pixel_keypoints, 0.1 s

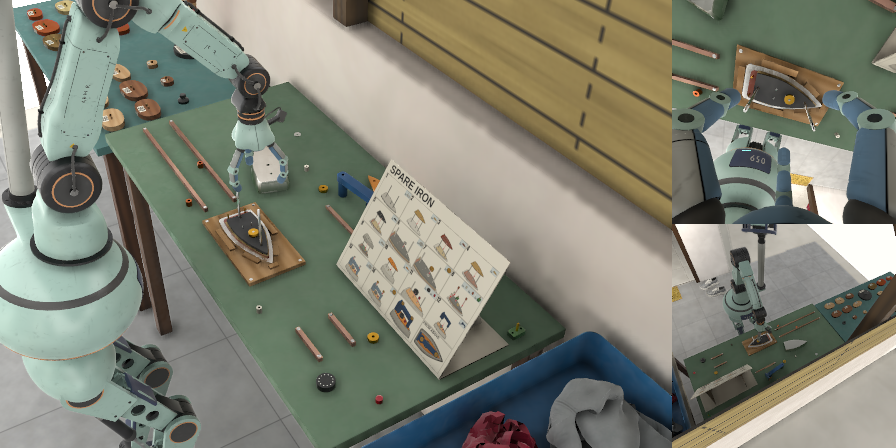R -182 -113 1820, 0 78 63, 33 59 -74, 100, tips 0 -62 147, 49 28 147, -49 28 147. Base. Camera 1246, 0 -78 -63

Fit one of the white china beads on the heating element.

R421351512420400508430436515t500508500i490494500m510494500 B500500500
